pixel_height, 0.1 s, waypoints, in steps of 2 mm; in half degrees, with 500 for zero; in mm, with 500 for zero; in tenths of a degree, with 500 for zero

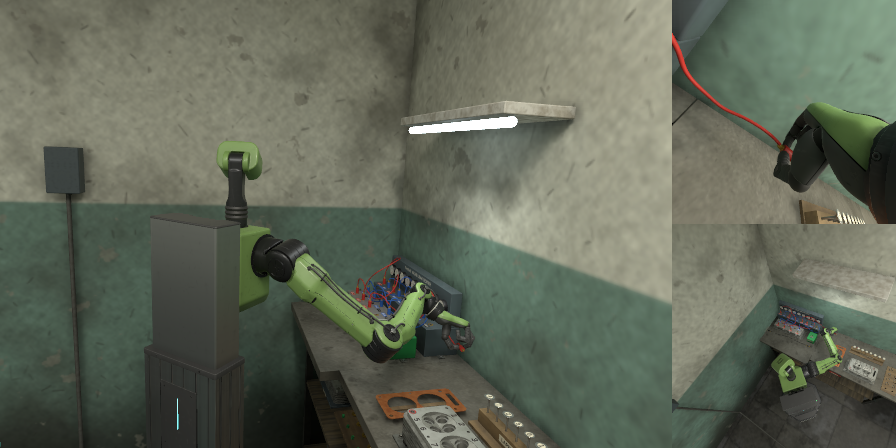R 433 609 1310, 22 92 -34, 97 -22 2, 1, tips 19 36 106, 18 57 108, 6 45 62, -10 43 56. Base. Camera 1513, 1 16 99, 100 -5 0

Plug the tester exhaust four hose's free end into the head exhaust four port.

R454330479528505480499t503521485i506476481m500499501r500500500 B500500500
